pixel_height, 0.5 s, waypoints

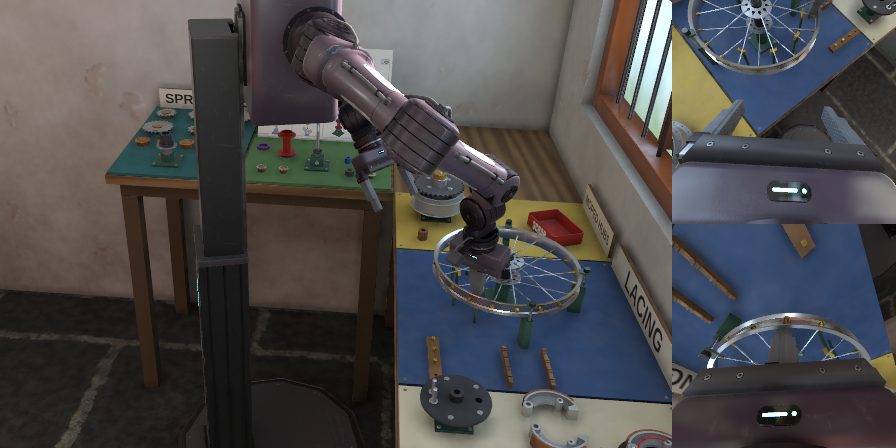R 319 851 1227, 10 98 14, -80 0 60, 0. L 163 776 1475, 45 76 -47, -72 0 -69, 110. Base. Camera 952, 2 50 87, 100 -4 0

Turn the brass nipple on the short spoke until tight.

R482289106500492500501 L394197176 B500500500
